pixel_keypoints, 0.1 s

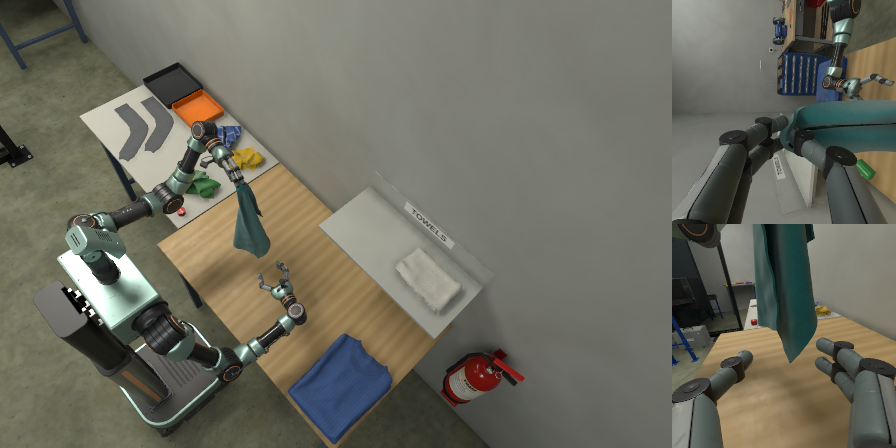R -275 194 1902, -54 -66 53, 84 -41 35, 69, tips 0 -43 146, 12 43 147, -12 43 147. L -344 -146 1631, 56 82 -14, -24 32 92, 0, tips 0 8 146, 12 -3 147, -12 -1 147. Base. Camera 1944, 10 -50 -86

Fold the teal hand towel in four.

R447600500422577499444560501t500500500i500500500m500500500 L385397500t500466476i500526484m500526483 B500500500
